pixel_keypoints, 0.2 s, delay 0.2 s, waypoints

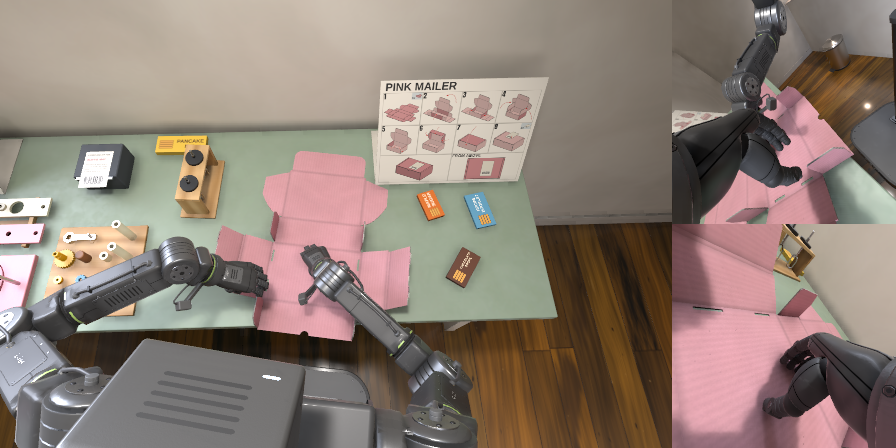R -62 118 1066, 0 38 92, -48 -81 33, 50, tips 12 8 104, 18 70 105, 3 71 105, -11 71 102, -23 73 92. L -198 153 908, 1 38 92, -100 -5 4, 31, tips 13 -17 105, 18 -61 105, 3 -61 105, -11 -61 102, -23 -63 92. Base. Camera 1042, 0 -39 -92

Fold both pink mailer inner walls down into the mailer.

R474546512482581511471552509t505503501i500500500m498507502r500501500l500500500 L404596546408615540428615539t500499500i500500499m500500500r500500500l500500500 B500500500
